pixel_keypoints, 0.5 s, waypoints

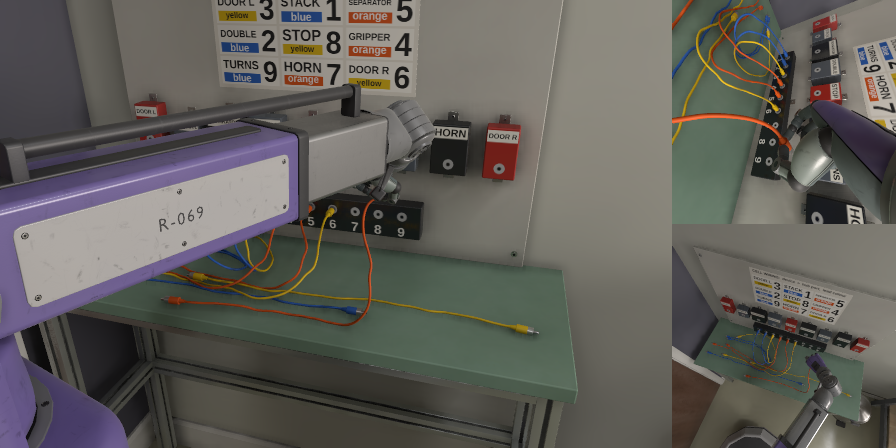R 83 -46 989, 37 55 75, -75 -30 59, 0, tips 18 38 104, 20 61 104, 7 33 70, -8 29 64, -17 31 56. Base. Camera 1367, -1 -91 -42

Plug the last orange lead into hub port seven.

R503437595519491600510487594t502511493i501491496m500500500r500500498l500500501 B500500500
